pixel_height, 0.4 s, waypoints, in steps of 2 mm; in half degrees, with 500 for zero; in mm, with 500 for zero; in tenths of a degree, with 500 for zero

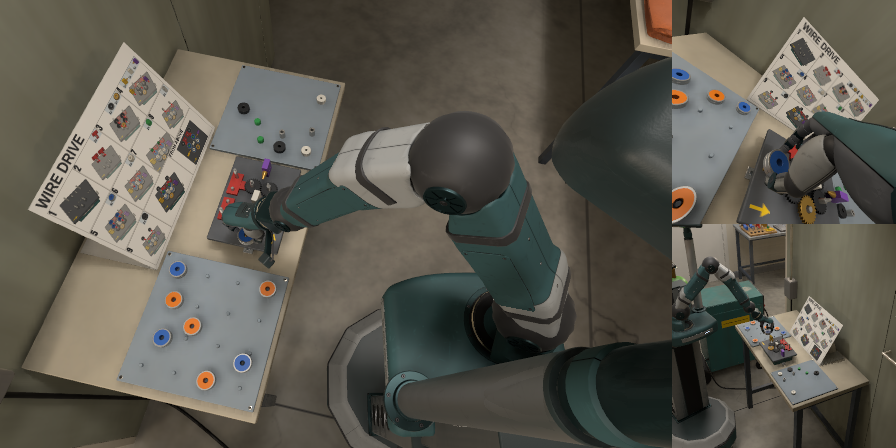R -152 848 335, 0 100 -1, -90 0 44, 20, tips 15 23 124, 15 72 125, 6 45 63. Base. Camera 1827, 4 92 39, 100 -5 0

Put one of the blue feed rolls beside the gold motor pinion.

R257207488500513500485t501507499i501493498m500500500 B500500500
